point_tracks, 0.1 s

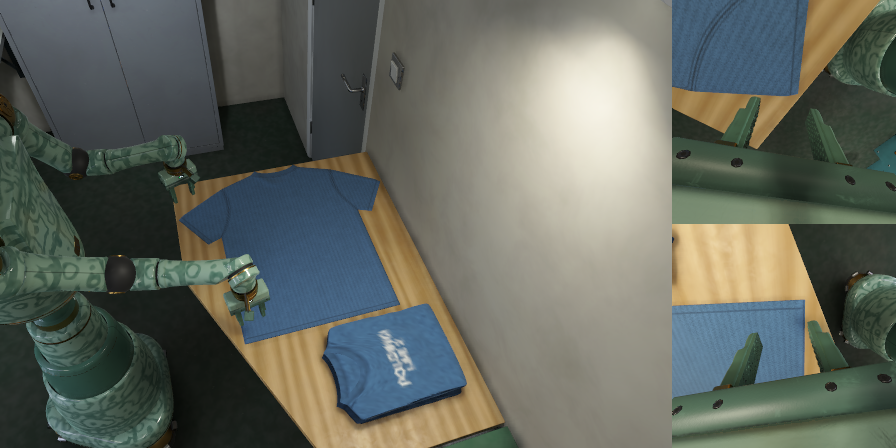R -235 257 1396, 1 67 74, -89 35 -30, 53. L -509 -97 1670, -6 64 77, -77 46 -44, 53. Base. Camera 1381, 5 -64 -77
0: (244.6, 290.7, 1.307)
1: (262.9, 310.1, 1.407)
2: (238.3, 320.6, 1.385)
10: (175.7, 168.1, 1.578)
11: (172.5, 198.9, 1.654)
12: (192.2, 189.3, 1.687)
base: (0.000, 0.000, 0.000)

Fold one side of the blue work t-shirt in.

0: (245.2, 290.0, 1.306)
1: (262.3, 309.6, 1.406)
2: (238.2, 318.5, 1.387)
10: (175.8, 167.2, 1.579)
11: (172.5, 197.0, 1.658)
12: (192.6, 189.4, 1.684)
